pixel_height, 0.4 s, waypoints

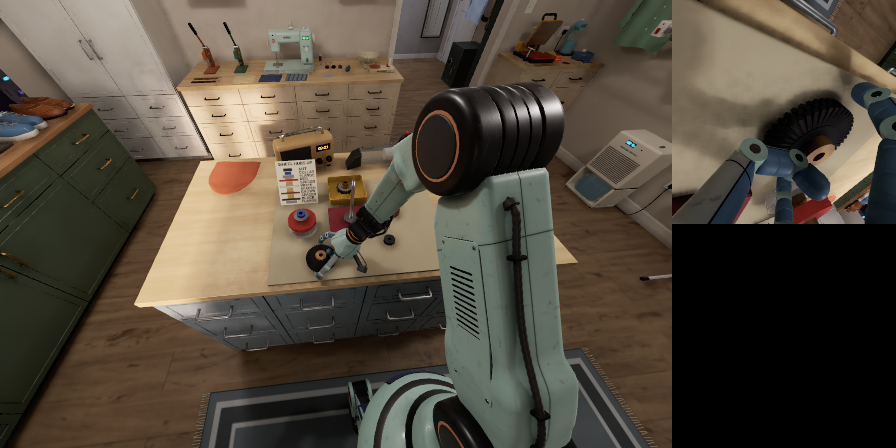R -17 655 377, -46 89 0, -89 -46 1, 101, tips 0 27 98, 65 37 147, -65 37 147. Base. Head -6 51. Camera 667, 0 78 63, 100 0 0

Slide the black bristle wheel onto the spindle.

R330258012500501500477t500501501i482490504m518490504 B500500500
